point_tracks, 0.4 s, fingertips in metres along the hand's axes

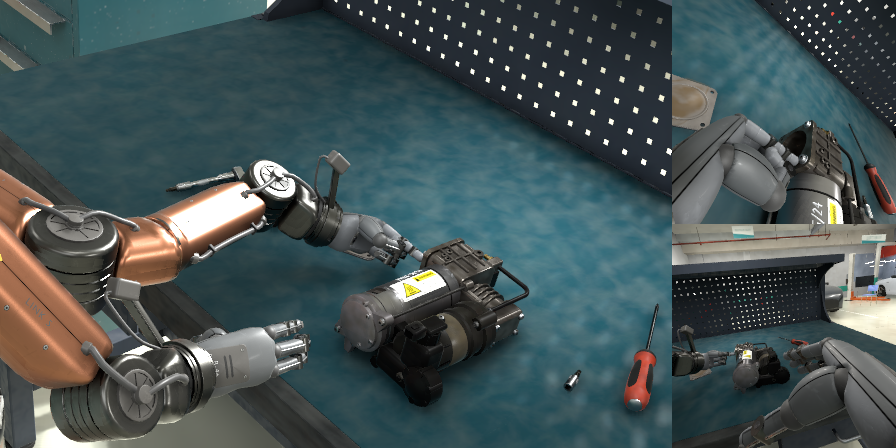R -87 111 1102, -3 -4 100, 99 -11 2, 81, tips 13 -10 103, 18 89 104, 3 90 105, -11 90 102. L 103 42 1445, 84 48 -26, -31 2 -95, 0, tips 18 -37 67, 14 -44 106, 5 -37 62, -9 -34 55. Camera 874, 9 -84 -54
0: (239.0, 354.7, 0.982)
1: (195.4, 341.8, 1.101)
2: (297.1, 330.0, 1.103)
3 thumb: (0.013, -0.010, 0.103)
4 index: (0.018, 0.089, 0.104)
5 middle: (0.003, 0.090, 0.105)
6 ring: (-0.011, 0.090, 0.102)
10: (336.7, 211.1, 1.477)
11: (412.7, 255.7, 1.436)
12: (416.5, 255.0, 1.455)
13 thumb: (0.018, -0.037, 0.067)
14 index: (0.014, -0.044, 0.106)
15 middle: (0.005, -0.037, 0.062)
16 ring: (-0.009, -0.034, 0.055)

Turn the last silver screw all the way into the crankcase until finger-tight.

0: (239.0, 354.5, 0.983)
1: (195.4, 341.6, 1.101)
2: (297.0, 329.8, 1.104)
10: (343.6, 208.3, 1.483)
11: (419.7, 252.3, 1.441)
12: (423.4, 251.6, 1.460)
14 index: (0.014, -0.040, 0.104)
15 middle: (0.005, -0.036, 0.063)
